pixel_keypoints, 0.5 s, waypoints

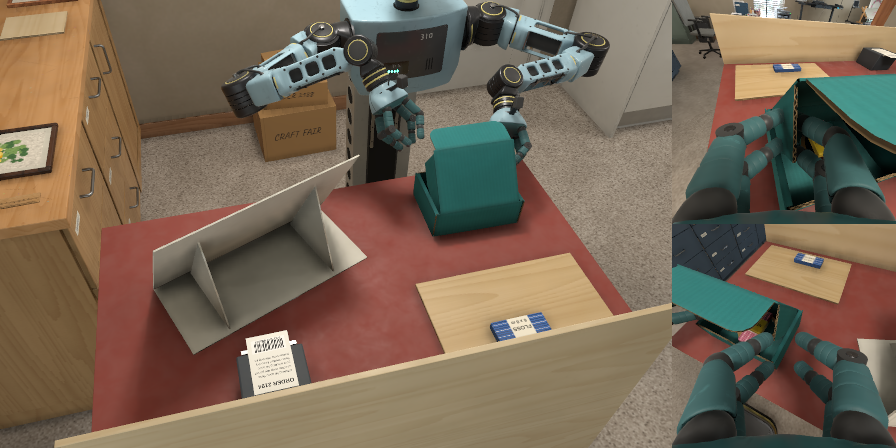R 163 -189 1289, 49 87 7, -77 47 -43, 22, tips 18 -19 131, 19 19 131, -19 19 131, -19 -19 131. L 396 -139 1322, -7 92 -37, -100 -8 -3, 0, tips 19 6 130, 19 -6 129, -19 -7 129, -19 5 131. Base. Camera 975, 0 -69 -72

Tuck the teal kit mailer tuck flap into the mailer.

R605254488623332493604337499t500499500m500501500r500499500 L669342500665408500677409500t500472481i500536473m500535473r500459463 B500500500
